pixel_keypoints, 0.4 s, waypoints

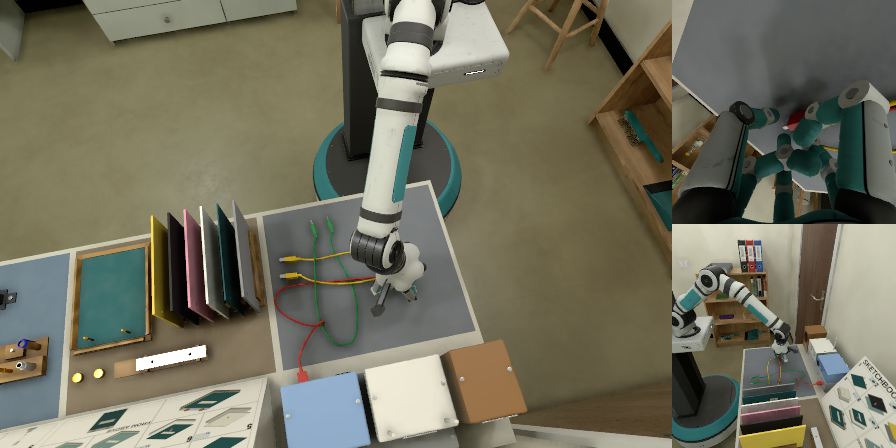R 164 116 932, 39 31 87, -19 -89 41, 20, tips 0 -22 147, 26 -8 108, 9 13 147, -9 13 147, 20 6 93. Base. Camera 927, -4 -40 -91

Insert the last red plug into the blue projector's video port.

R551560505568594503564564505t500500500i500500500m500501501r499500500l500500500 B501500500
